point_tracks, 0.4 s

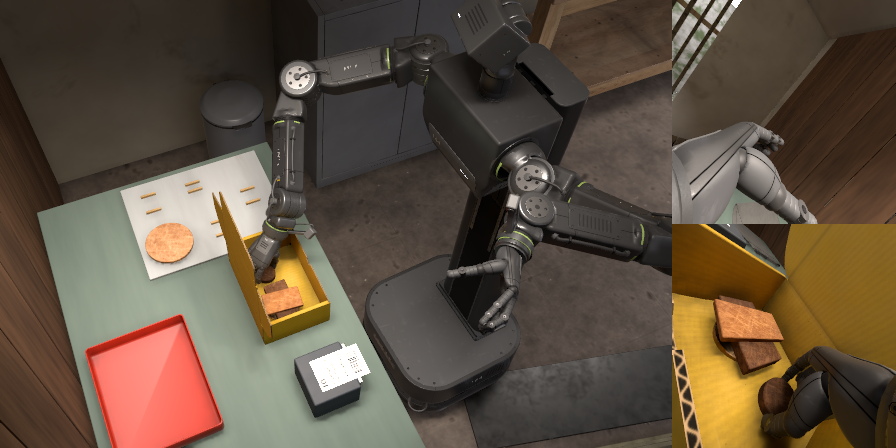R -174 122 1784, -7 58 81, -59 63 -51, 29, tips 13 10 104, 13 66 106, 5 38 53, -8 36 47, -18 35 43. L 211 117 1147, -91 39 -17, -41 -72 56, 81, tips 13 10 103, 18 -89 104, 3 -90 105, -11 -90 102, -24 -88 86. Base. Camera 1547, 3 -58 -82
0: (264.2, 245.2, 1.686)
1: (271.0, 265.8, 1.796)
2: (258.4, 279.0, 1.771)
3: (0.013, 0.010, 0.104)
4: (0.013, 0.066, 0.106)
5: (0.005, 0.038, 0.053)
6: (-0.008, 0.036, 0.047)
7: (-0.018, 0.035, 0.043)
10: (532.8, 266.8, 1.168)
11: (452.0, 272.8, 1.175)
12: (484.5, 322.0, 1.119)
13: (0.013, 0.010, 0.103)
14: (0.018, -0.089, 0.104)
15: (0.003, -0.090, 0.105)
16: (-0.011, -0.090, 0.102)
17: (-0.024, -0.088, 0.086)
base: (0.000, 0.000, 0.000)

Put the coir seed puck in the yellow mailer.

0: (264.1, 245.4, 1.687)
1: (272.3, 264.4, 1.800)
2: (256.6, 280.8, 1.769)
3: (0.013, 0.000, 0.104)
4: (0.013, 0.076, 0.105)
5: (0.005, 0.037, 0.056)
6: (-0.008, 0.035, 0.049)
7: (-0.018, 0.035, 0.045)
10: (532.6, 266.7, 1.168)
11: (451.7, 272.6, 1.175)
12: (484.3, 321.9, 1.119)
